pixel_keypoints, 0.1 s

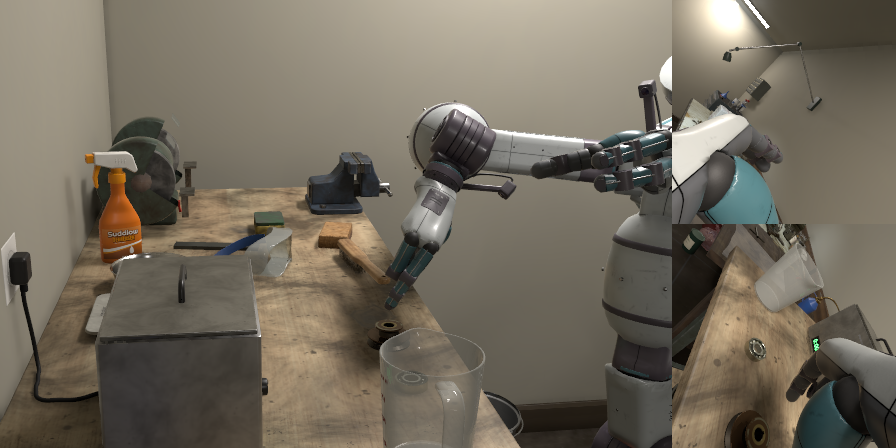R 103 98 1294, -37 85 37, -30 27 -91, 56, tips 21 6 154, 21 110 155, 9 54 91. L 272 -63 945, -96 19 -21, -23 -5 97, 119, tips 21 14 152, 30 -130 154, 6 -130 154. Camera 549, 1 -96 -28

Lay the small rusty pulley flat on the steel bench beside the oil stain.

R610453504584540508571565500t500492500i500508500m500500500 L827389500
